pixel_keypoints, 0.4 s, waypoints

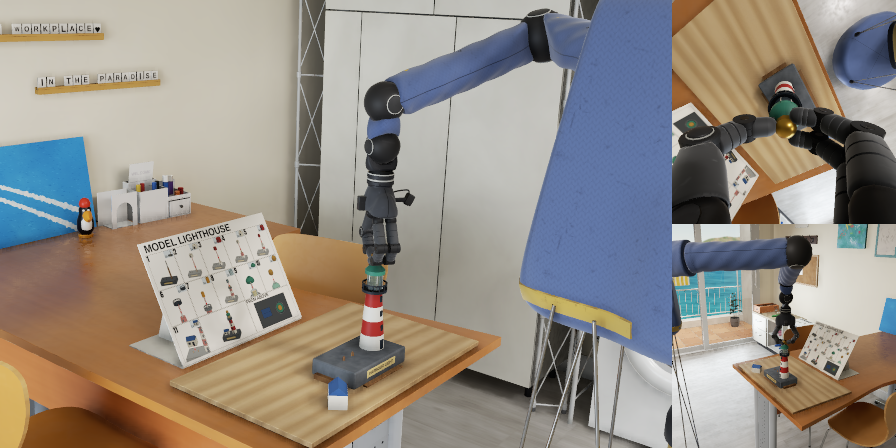R 89 85 1883, -5 97 26, 32 26 -91, 13, tips 0 -20 158, 15 15 160, -15 16 160. Base. Camera 834, 4 -96 -26

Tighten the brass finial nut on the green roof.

R541478500541552496537556503t500507497i500495498m500494497 B500500500
